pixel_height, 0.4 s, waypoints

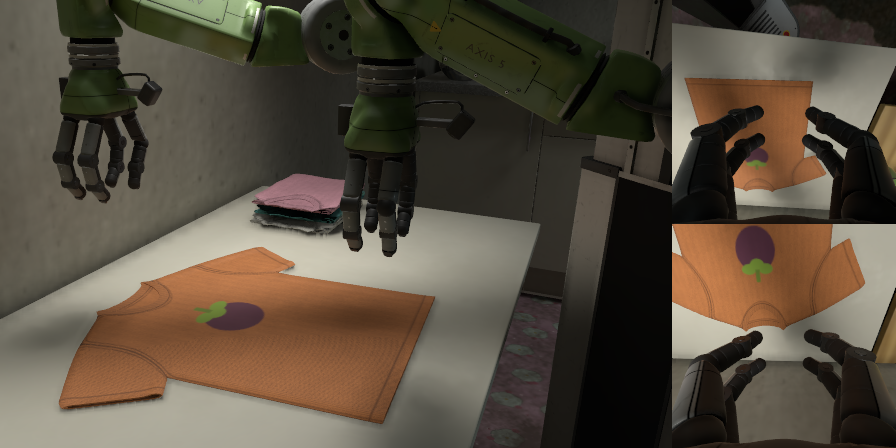R -295 229 803, 0 100 0, -33 0 -95, 46, tips 18 -31 146, 18 31 147, -18 31 147, -18 -31 147. L 53 233 653, 0 100 0, -31 0 -95, 46, tips 18 31 147, 18 -31 146, -18 -31 146, -18 31 146. Base. Camera 426, 1 33 94, 100 -2 0

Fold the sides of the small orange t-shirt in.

R113253099500500500501t500500500i500500500m500500500r500500500 L375311095500500500501t500501499i500500501m500500501r500500501 B500500500
